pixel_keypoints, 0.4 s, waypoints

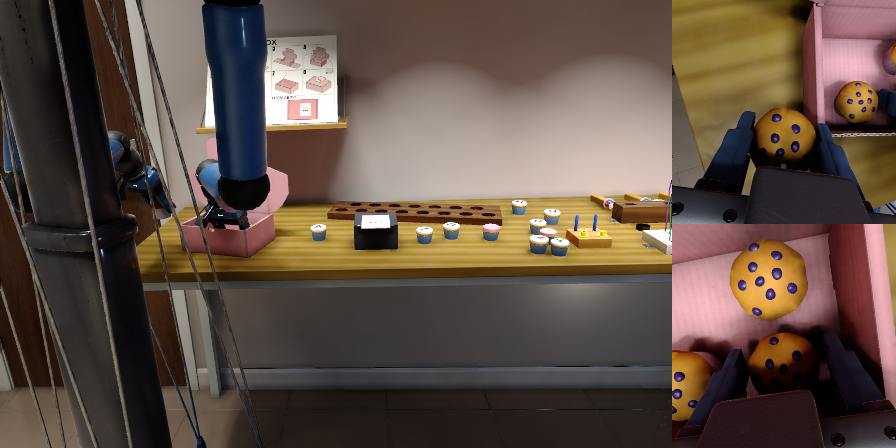R -281 43 1381, 16 77 62, 94 7 -33, 68. L -487 -50 1376, 30 65 70, 86 12 -49, 50. Base. Camera 493, -4 -95 -31

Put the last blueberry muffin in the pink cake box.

R391424476388476478419480475 L352416534379462539361460530 B500500500
